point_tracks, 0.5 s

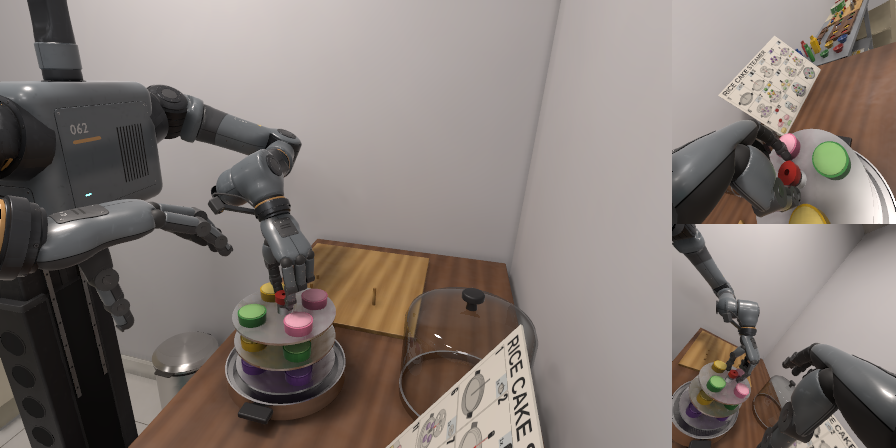R -186 58 440, 34 68 65, 61 -68 41, 96, tips 17 -13 122, 29 106 123, 6 107 125, -18 107 121. L -89 123 708, 0 93 36, -60 -29 74, 22, tips 17 -20 123, 26 -73 125, 6 -44 74, -13 -41 66. Base. Camera 544, 1 -94 -35
0: (85.5, 196.4, 0.363)
1: (122.8, 316.7, 0.417)
2: (205.0, 238.8, 0.464)
3: (0.017, -0.013, 0.122)
4: (0.029, 0.106, 0.123)
5: (0.006, 0.107, 0.125)
6: (-0.018, 0.107, 0.121)
10: (281.4, 229.7, 0.665)
11: (279.0, 287.7, 0.724)
12: (291.1, 297.6, 0.693)
13: (0.017, -0.020, 0.123)
14: (0.026, -0.073, 0.125)
15: (0.006, -0.044, 0.074)
16: (-0.013, -0.041, 0.066)
base: (0.000, 0.000, 0.000)

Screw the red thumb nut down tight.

0: (85.1, 197.0, 0.362)
1: (122.6, 317.3, 0.416)
2: (204.9, 239.2, 0.464)
10: (279.6, 229.4, 0.666)
11: (272.1, 291.8, 0.711)
12: (295.2, 293.0, 0.706)
13: (0.016, -0.020, 0.123)
14: (0.025, -0.074, 0.125)
15: (0.006, -0.043, 0.074)
base: (0.000, 0.000, -0.001)
